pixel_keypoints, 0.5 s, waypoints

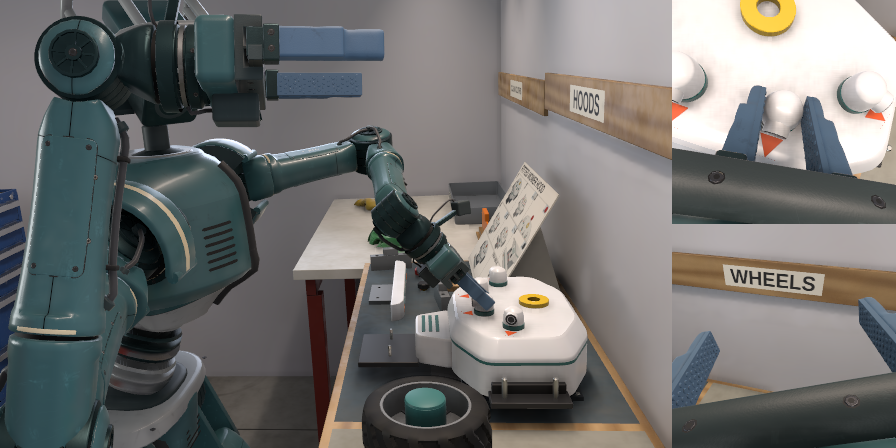R 16 -125 514, 100 -2 9, 9 -2 -100, 110. L 246 123 1080, 72 67 18, 3 24 -97, 29. Base. Camera 550, -7 -97 -24

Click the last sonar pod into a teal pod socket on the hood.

R369265501 L596554505644630520641623494 B500500500
